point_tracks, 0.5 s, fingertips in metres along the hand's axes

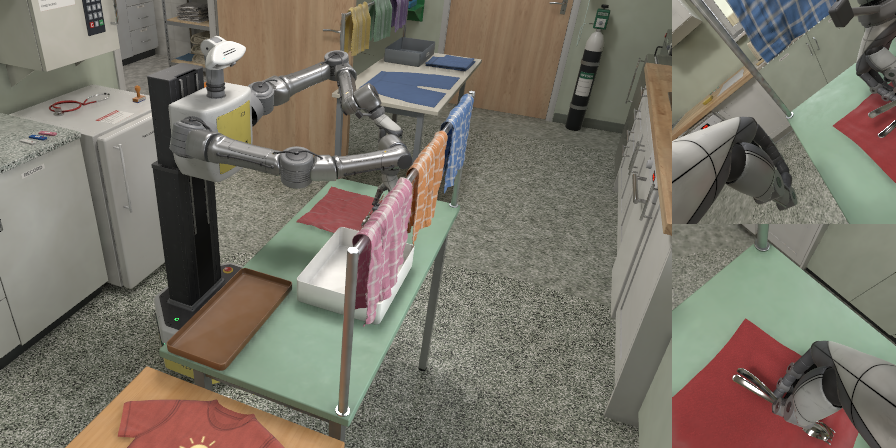R 143 -69 2028, -60 53 60, 70 71 8, 0, tips 18 44 134, 24 58 135, 6 58 135, -11 53 131. L 199 -267 2201, -4 86 51, -91 -24 33, 0, tips 19 -44 122, 19 -57 124, 7 -47 73, -11 -44 65. Base. Camera 1847, 4 -86 -51
0: (398.6, 183.9, 1.956)
1: (373.9, 201.4, 2.027)
2: (377.8, 205.5, 2.029)
3 thumb: (0.018, 0.044, 0.134)
4 index: (0.024, 0.058, 0.135)
5 middle: (0.006, 0.058, 0.135)
6 ring: (-0.011, 0.053, 0.131)
10: (390.1, 123.1, 2.140)
11: (384.8, 152.4, 2.205)
12: (389.8, 153.5, 2.198)
13 thumb: (0.019, -0.044, 0.122)
14 index: (0.019, -0.057, 0.124)
15 middle: (0.007, -0.047, 0.073)
16 ring: (-0.011, -0.044, 0.065)
base: (0.000, 0.000, 0.000)

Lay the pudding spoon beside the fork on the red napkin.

0: (398.5, 186.3, 1.960)
1: (373.9, 203.8, 2.031)
2: (378.0, 207.7, 2.033)
3 thumb: (0.012, 0.069, 0.123)
4 index: (0.022, 0.043, 0.128)
5 middle: (0.006, 0.050, 0.131)
6 ring: (-0.011, 0.052, 0.130)
10: (390.0, 123.1, 2.140)
11: (384.8, 152.4, 2.205)
12: (389.8, 153.5, 2.198)
13 thumb: (0.019, -0.046, 0.121)
14 index: (0.020, -0.055, 0.123)
